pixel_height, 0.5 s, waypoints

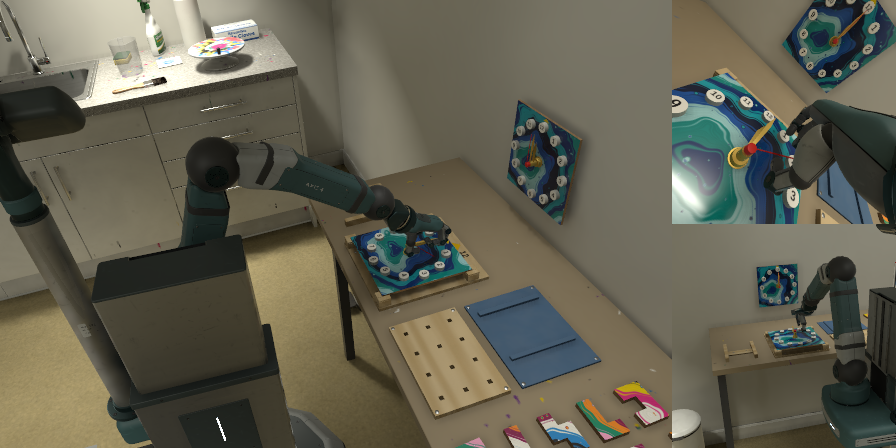R 155 824 938, 10 99 3, 94 -10 31, 27, tips 16 18 107, 16 76 107, 6 43 74. Base. Camera 872, -5 61 79, 100 9 0

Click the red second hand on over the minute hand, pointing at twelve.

R434244047501499500499t500500500i500500500m500500500 B500500500
